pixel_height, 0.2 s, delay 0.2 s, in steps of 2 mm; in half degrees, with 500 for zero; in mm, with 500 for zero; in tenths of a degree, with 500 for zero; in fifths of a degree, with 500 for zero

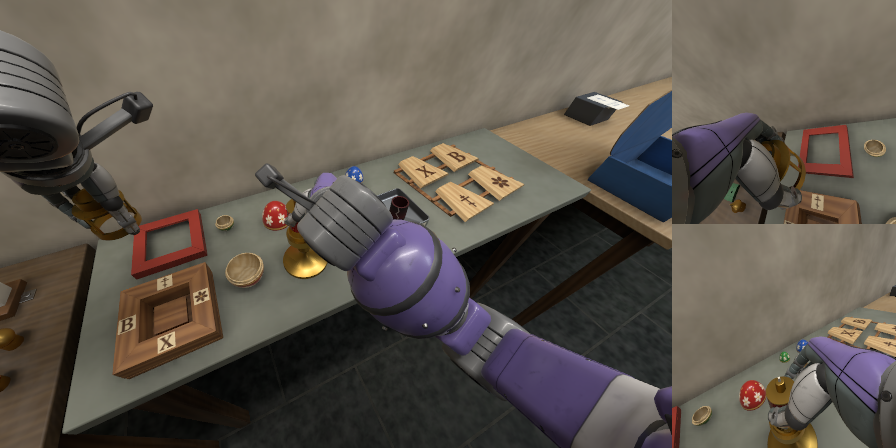R -65 320 316, -57 77 30, 46 0 89, 23, tips 15 20 124, 14 71 125, 7 45 63, -10 43 56. L -322 272 252, 0 100 0, 86 0 -51, 50, tips 15 -15 124, 22 -79 126, 4 -81 125, -13 -72 121. Base. Head -10 49. Camera 1293, 0 75 66, 100 0 0

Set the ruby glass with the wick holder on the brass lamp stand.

R299216478500500500486t501513498i502488497m500500500r500500500 L116217511500500500485t502464490i499522495m501514496r500504499 B500500500
